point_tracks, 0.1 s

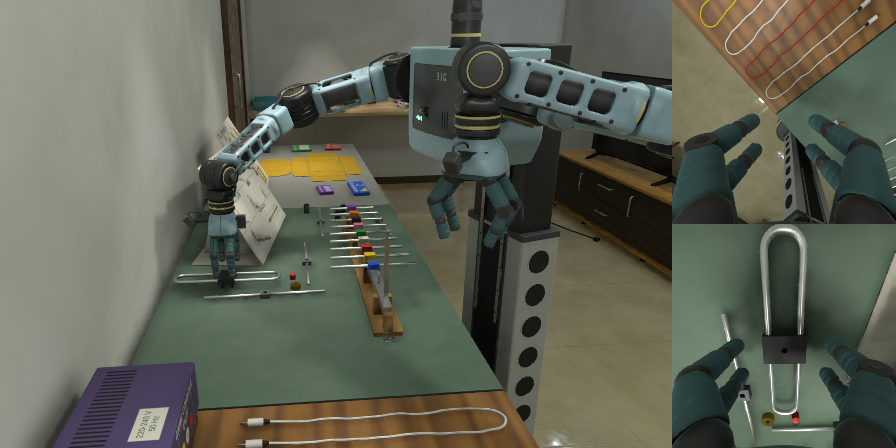R -264 98 1330, 1 95 32, -6 -32 94, 82, tips 18 -49 131, 19 49 131, -19 49 131, -19 -49 131. L 192 8 780, 3 94 33, -82 -16 55, 50, tips 19 33 131, 19 -33 131, -19 -33 131, -19 33 131. Base. Camera 579, -1 -94 -33
0: (221.7, 216.3, 1.291)
1: (222.8, 272.1, 1.282)
2: (228.4, 255.4, 1.379)
3: (0.018, -0.049, 0.131)
4: (0.019, 0.049, 0.131)
5: (-0.019, 0.049, 0.131)
6: (-0.019, -0.049, 0.131)
10: (475.0, 144.8, 0.740)
11: (447.6, 224.7, 0.799)
12: (494.8, 233.1, 0.760)
13: (0.019, 0.033, 0.131)
14: (0.019, -0.033, 0.131)
15: (-0.019, -0.033, 0.131)
16: (-0.019, 0.033, 0.131)
base: (0.000, 0.000, 0.000)

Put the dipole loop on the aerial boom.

0: (222.0, 217.7, 1.293)
1: (223.1, 273.3, 1.285)
2: (228.5, 256.9, 1.379)
3: (0.018, -0.046, 0.131)
4: (0.019, 0.047, 0.131)
5: (-0.019, 0.046, 0.131)
6: (-0.019, -0.046, 0.131)
10: (474.9, 144.9, 0.740)
11: (447.6, 224.8, 0.799)
12: (494.7, 233.1, 0.760)
13: (0.019, 0.034, 0.131)
15: (-0.019, -0.032, 0.131)
16: (-0.019, 0.032, 0.131)
